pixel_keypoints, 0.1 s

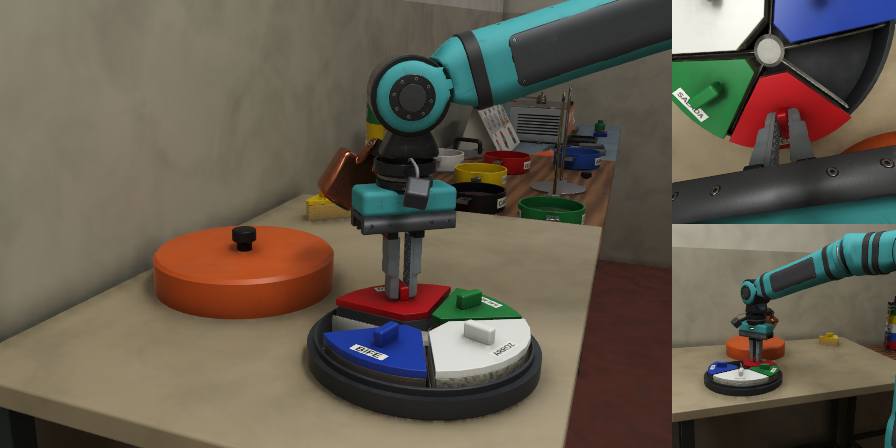R 76 73 807, -1 96 28, -96 7 -27, 12. Camera 354, 1 -96 -28

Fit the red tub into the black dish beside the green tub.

R567444500585589504542596496
